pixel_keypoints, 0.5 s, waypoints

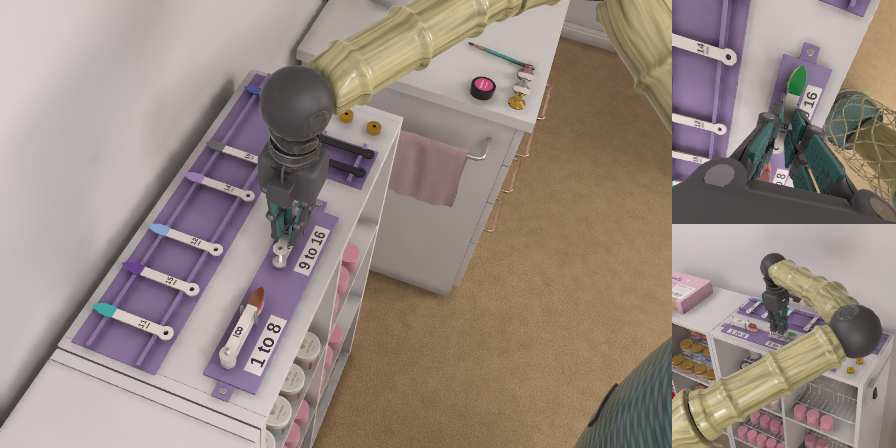R -65 -2 1000, -8 60 80, 93 33 -15, 13. Camera 862, 9 -60 -79

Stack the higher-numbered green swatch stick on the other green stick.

R457424512447502510460508512
